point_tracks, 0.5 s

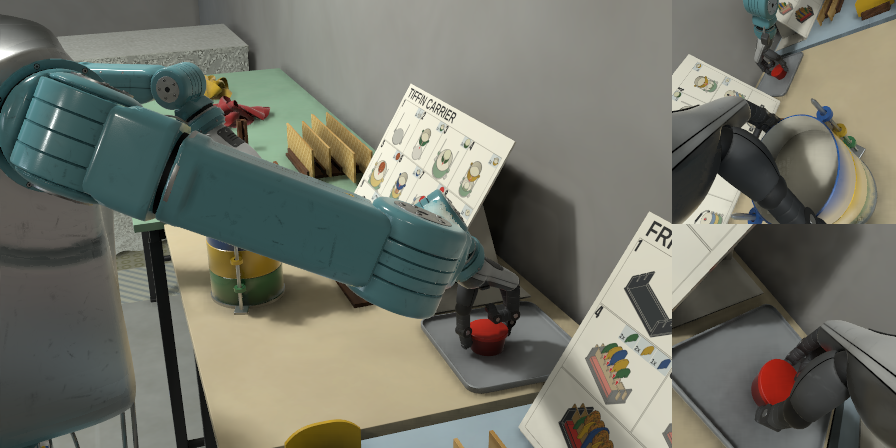R 215 154 1140, 4 92 38, 90 -20 39, 34, tips 15 12 125, 15 78 125, 6 44 74. L -151 -20 1289, 3 93 37, -92 -12 37, 96, tips 16 22 118, 21 -114 121, 4 -113 121. Base. Camera 614, -4 -92 -38
0: (490.1, 254.9, 1.094)
1: (471.1, 336.5, 1.130)
2: (502.3, 326.9, 1.151)
3: (0.015, 0.012, 0.125)
4: (0.015, 0.078, 0.125)
5: (0.006, 0.044, 0.074)
10: (235.0, 138.2, 1.244)
11: (209.4, 206.7, 1.310)
12: (273.2, 214.6, 1.268)
13: (0.016, 0.022, 0.118)
14: (0.021, -0.114, 0.121)
15: (0.004, -0.113, 0.121)
base: (0.000, 0.000, 0.000)

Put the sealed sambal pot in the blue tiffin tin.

0: (490.5, 244.3, 1.088)
1: (476.9, 325.0, 1.127)
2: (497.5, 318.8, 1.141)
3: (0.016, 0.028, 0.122)
4: (0.016, 0.062, 0.122)
5: (0.006, 0.044, 0.069)
10: (241.9, 119.6, 1.262)
11: (214.9, 188.9, 1.323)
12: (280.5, 194.5, 1.289)
13: (0.015, 0.022, 0.118)
14: (0.021, -0.106, 0.124)
15: (0.004, -0.096, 0.125)
